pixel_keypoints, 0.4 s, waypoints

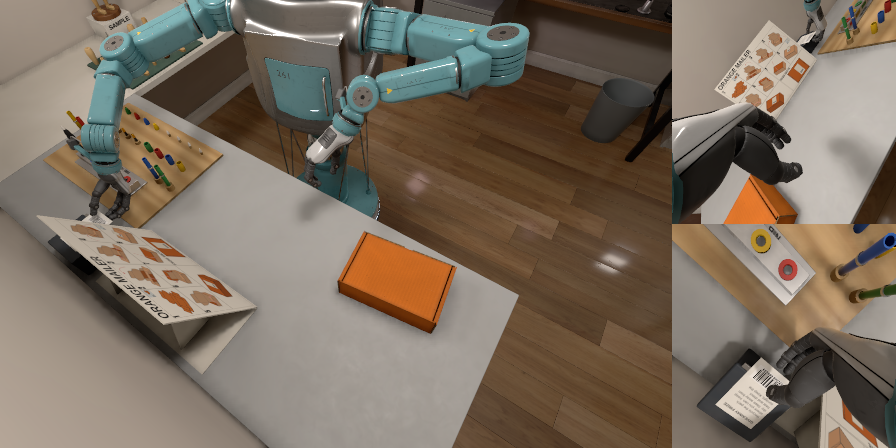R -647 -32 978, -47 88 5, 33 13 94, 30, tips 15 24 124, 21 69 126, 4 69 125. L -29 -123 875, 5 55 83, 82 -49 28, 34, tips 15 -22 124, 21 -71 125, 4 -72 125. Base. Camera 853, -5 -55 -83

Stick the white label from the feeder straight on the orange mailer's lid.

R285432501258487506273490498t500500500i500500500m500500499 L484371500497417501477434499t500500500i500500500m500500500 B500501500
